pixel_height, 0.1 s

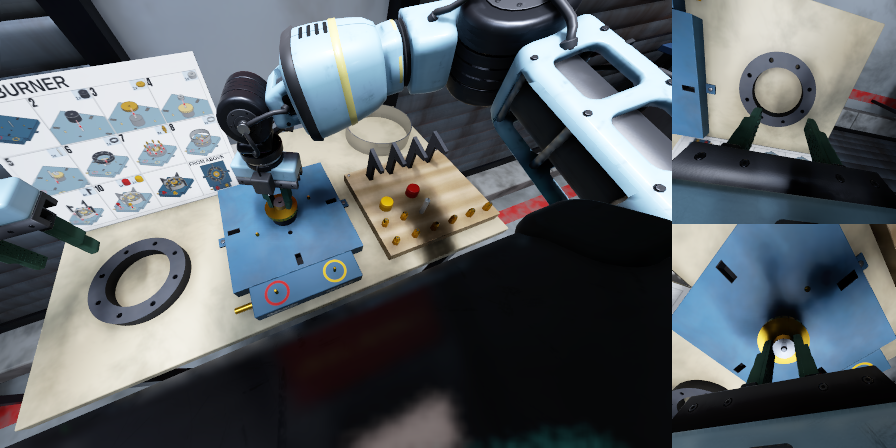R -121 386 299, 0 100 0, 99 0 -11, 27. L -414 310 143, -1 100 0, -93 -1 -37, 60. Base. Head -22 58. Camera 444, 0 85 53, 100 0 0

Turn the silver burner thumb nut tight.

R279201058500499500513 L061252134500500500524 B500500500 E500500
